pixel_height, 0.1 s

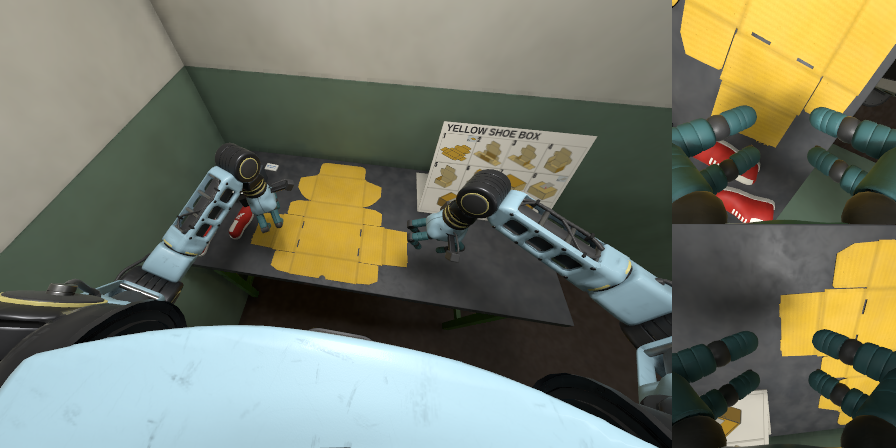R 237 537 249, -11 99 2, -98 -11 16, 37, tips 19 -25 110, 19 28 112, -19 28 112, -19 -28 112. L -180 561 344, 11 99 -1, 30 -4 -95, 36, tips 19 25 110, 19 -27 112, -19 -27 112, -19 27 112. Base. Camera 688, 0 87 50, 100 0 0

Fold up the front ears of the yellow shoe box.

R415247146501500506484t500508499i500491497m500491497r500509497 L272222127504545493485t500492499i500508497m500508497r500492497 B500500500
